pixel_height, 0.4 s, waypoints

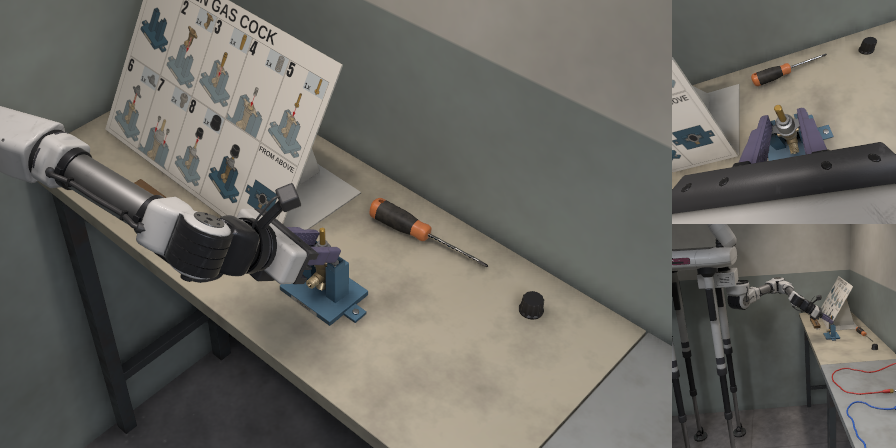R -27 926 922, 62 56 55, 66 0 -75, 34. Base. Camera 1025, 0 69 72, 100 1 0

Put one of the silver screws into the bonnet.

R295229140488493500493
